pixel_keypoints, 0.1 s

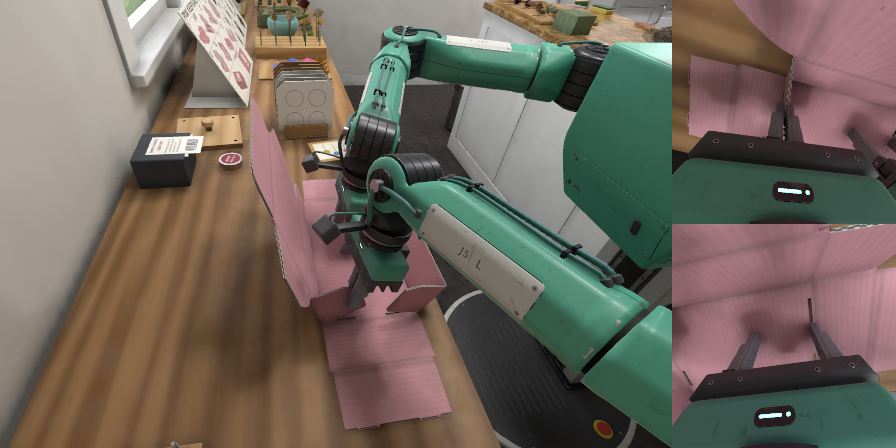R 13 18 720, -22 74 63, -17 -67 73, 75. L 27 113 559, -27 78 57, -25 -62 74, 3. Base. Camera 1310, 5 -74 -67

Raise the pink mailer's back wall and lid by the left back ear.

R519446515509544511500493516 L539535527512609527517630522 B500500500
